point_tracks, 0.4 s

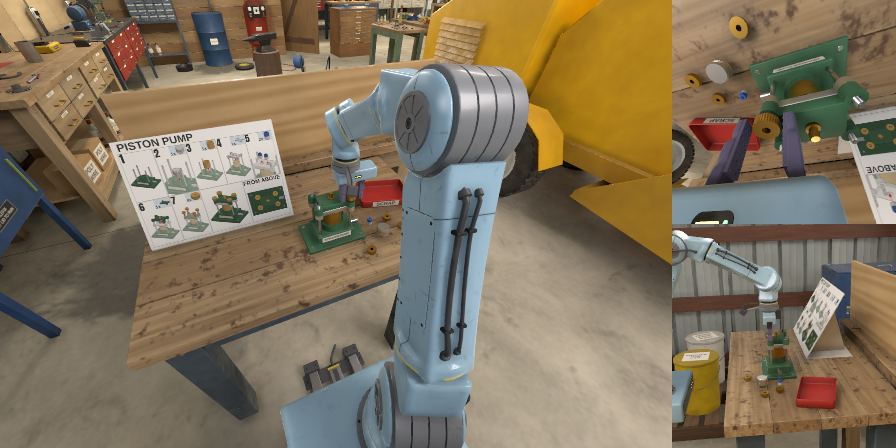R 23 -73 687, 0 72 69, -94 23 -24, 37. Base. Camera 573, 0 -73 -69
0: (344.8, 154.5, 0.604)
1: (353.8, 193.3, 0.694)
2: (333.5, 197.8, 0.680)
base: (0.000, 0.000, 0.000)

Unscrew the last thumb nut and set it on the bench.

0: (345.7, 151.4, 0.614)
1: (354.0, 195.3, 0.687)
2: (335.2, 188.9, 0.708)
